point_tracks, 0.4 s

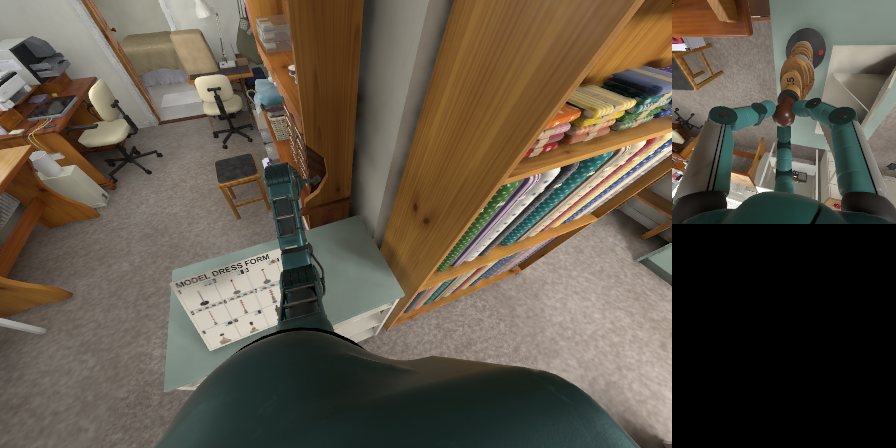R -169 -66 783, -20 46 86, -19 85 -50, 24, tips 0 -20 152, 17 10 151, -17 10 152. Base. Head -24 52. Camera 1682, 0 -61 -79
0: (287.1, 182.9, 0.680)
1: (288.4, 199.1, 0.794)
2: (284.7, 209.2, 0.772)
3: (0.000, -0.020, 0.152)
4: (0.017, 0.010, 0.151)
5: (-0.017, 0.010, 0.152)
base: (0.000, 0.000, 0.000)
head: (-0.421, 0.910)

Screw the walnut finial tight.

0: (279.1, 185.5, 0.673)
1: (289.9, 202.1, 0.787)
2: (282.8, 206.1, 0.780)
3: (0.000, -0.011, 0.148)
4: (0.006, 0.004, 0.146)
5: (-0.005, 0.003, 0.146)
